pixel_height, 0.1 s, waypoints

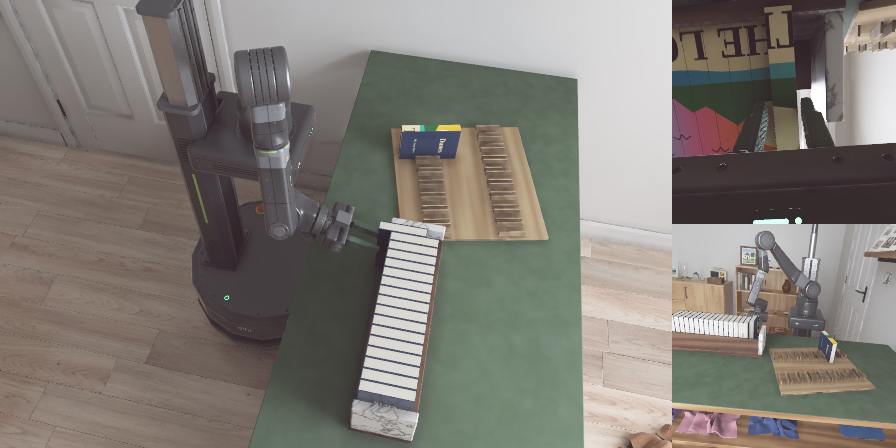R 92 1171 834, 93 30 -22, 23 1 97, 33. Base. Camera 1281, 0 80 60, 100 0 0

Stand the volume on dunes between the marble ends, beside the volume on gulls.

R367236121499500496500 B500500501
